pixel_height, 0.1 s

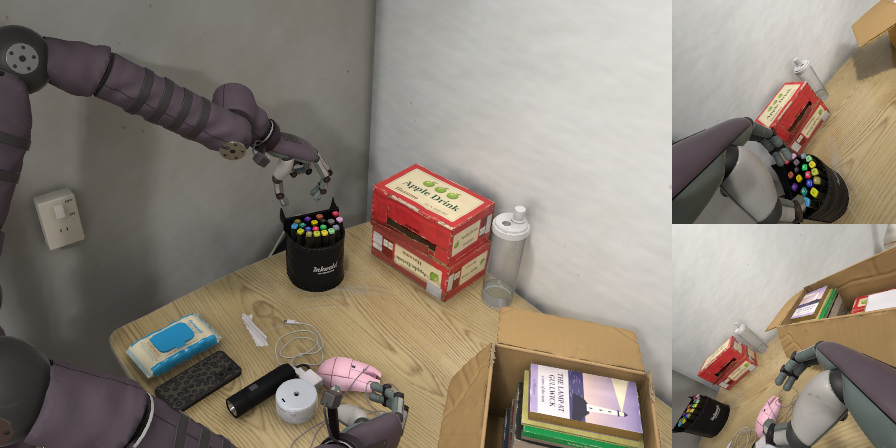R 41 811 694, -22 35 91, 96 22 15, 46, tips 15 12 139, 24 72 140, 7 73 140, -9 32 70, -22 32 63. L -63 771 1169, 3 100 9, -93 6 -36, 49, tips 15 -10 139, 23 -74 141, 7 -74 141, -9 -32 70, -22 -32 63. Camera 1016, 1 58 81, 100 -1 0

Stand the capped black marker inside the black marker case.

R355392205500500500501t501499500i500500500m500501500r500500500l500500500 L292194258499500501501t500500500i500500500m500500500r500499499l500500499
